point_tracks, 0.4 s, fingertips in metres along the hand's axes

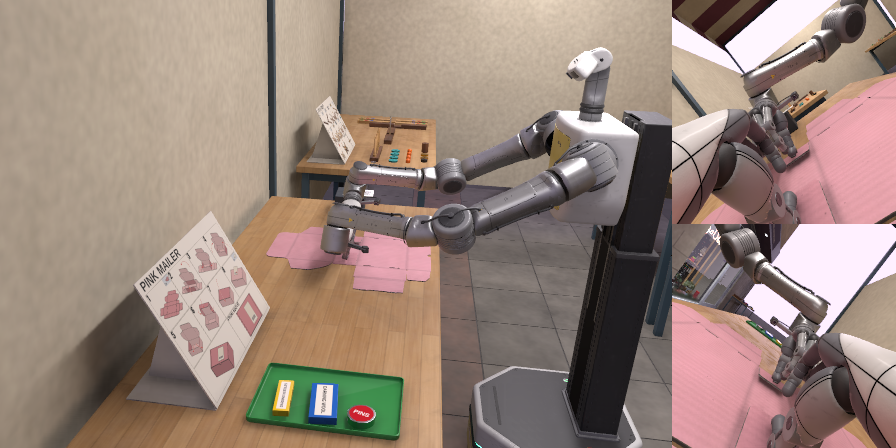R 52 45 2004, -11 97 -23, -9 -24 -97, 12, tips 16 30 123, 18 70 124, 6 47 80, -11 44 71. L 38 76 1924, 5 57 82, -14 81 -56, 13, tips 16 -30 123, 18 -70 124, 7 -47 80, -11 -43 71. Base. Camera 784, 3 -93 -36
0: (354.2, 202.0, 2.032)
1: (351.0, 237.7, 2.020)
2: (350.3, 235.5, 1.989)
3 thumb: (0.016, 0.030, 0.123)
4 index: (0.018, 0.070, 0.124)
5 middle: (0.006, 0.047, 0.080)
6 ring: (-0.011, 0.044, 0.071)
10: (345.6, 225.3, 1.826)
11: (346.4, 251.0, 1.915)
12: (347.6, 242.5, 1.933)
13 thumb: (0.016, -0.030, 0.123)
14 index: (0.018, -0.070, 0.124)
15 middle: (0.007, -0.047, 0.080)
16 ring: (-0.011, -0.043, 0.071)
base: (0.000, 0.000, 0.000)

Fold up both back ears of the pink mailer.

0: (354.9, 189.0, 2.042)
1: (351.9, 224.4, 2.027)
2: (351.3, 222.0, 1.998)
3 thumb: (0.016, 0.032, 0.122)
5 middle: (0.006, 0.048, 0.080)
10: (344.5, 216.4, 1.790)
11: (345.7, 242.5, 1.880)
12: (346.8, 234.4, 1.897)
13 thumb: (0.016, -0.032, 0.122)
14 index: (0.018, -0.070, 0.123)
16 ring: (-0.011, -0.043, 0.072)
